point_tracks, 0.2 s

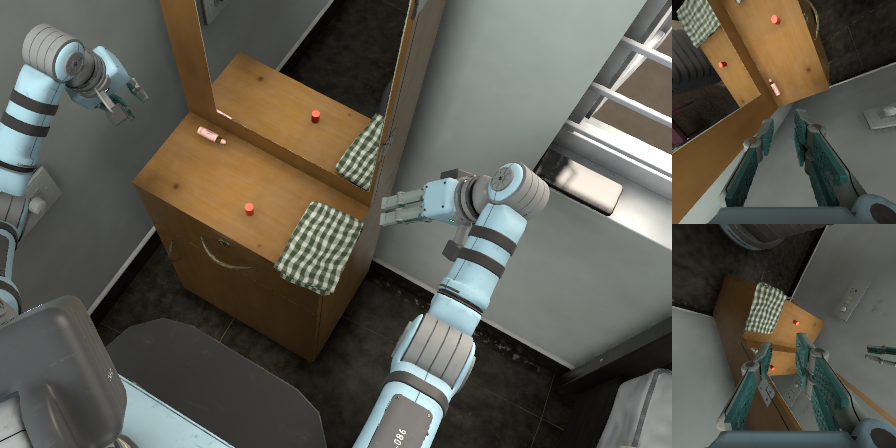R 102 -16 1026, -58 11 81, -81 -22 -55, 30. L -349 -210 1101, 13 9 99, -81 58 6, 26. Camera 1226, 5 -41 -91
0: (454.7, 202.6, 0.929)
1: (411.1, 216.5, 1.040)
2: (387.3, 209.5, 1.012)
10: (94.1, 77.4, 0.983)
11: (118.5, 107.4, 1.103)
12: (140.2, 91.4, 1.100)

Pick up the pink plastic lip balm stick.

0: (437.7, 183.7, 0.919)
1: (390.1, 197.5, 1.025)
2: (366.9, 191.8, 0.994)
10: (102.9, 60.6, 0.986)
11: (128.5, 91.5, 1.106)
12: (147.0, 71.8, 1.103)
